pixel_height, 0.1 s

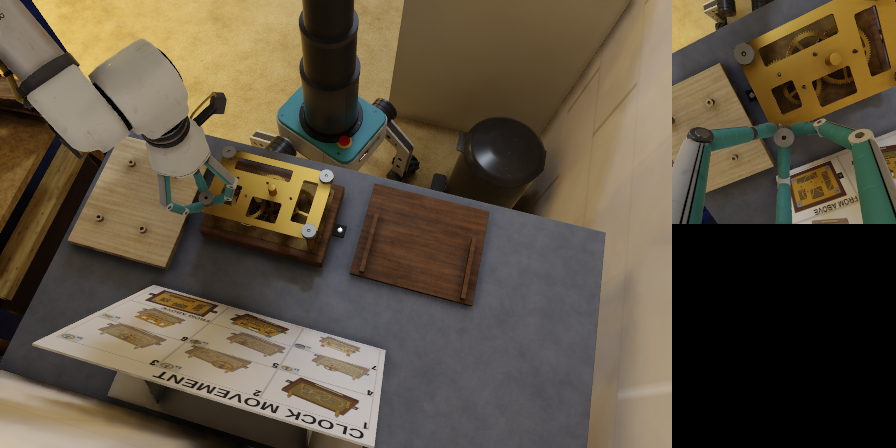R -210 755 355, 1 100 0, 35 0 -94, 18, tips 0 -16 199, 13 8 199, -13 8 199. Base. Camera 872, 0 93 38, 100 0 0

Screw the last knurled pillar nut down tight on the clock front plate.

R203196112501499500485t500510497i486492495m515492494 B500500500
